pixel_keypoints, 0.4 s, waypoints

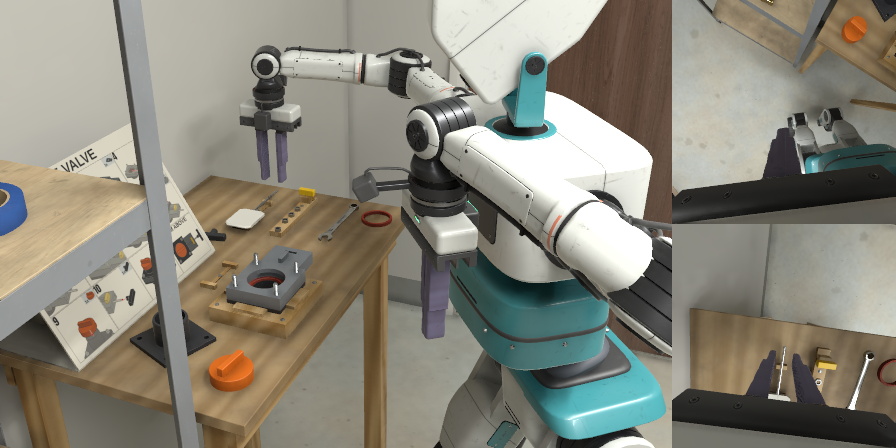R -140 -111 1831, 2 89 46, 91 17 -37, 30. L 120 126 999, 2 89 46, -24 -45 86, 0. Base. Camera 804, -2 -89 -46

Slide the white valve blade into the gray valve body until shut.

R434376510429447510447452510 B500500500
